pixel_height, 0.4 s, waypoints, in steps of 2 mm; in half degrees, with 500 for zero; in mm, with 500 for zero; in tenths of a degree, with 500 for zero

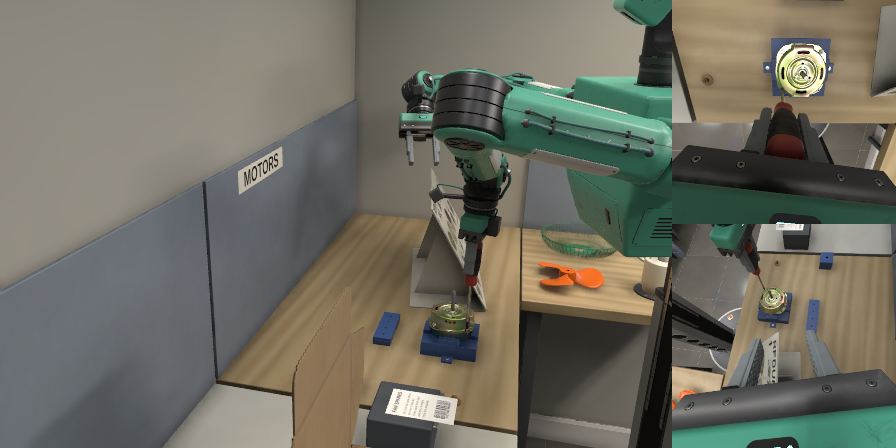R 215 350 1504, 0 74 -67, -100 0 -1, 50. L 286 510 1225, -5 100 2, 43 0 90, 29. Base. Camera 1563, 0 32 95, 100 0 0

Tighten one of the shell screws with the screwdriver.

R423159606500500499500 L471265527501394501471 B500499500
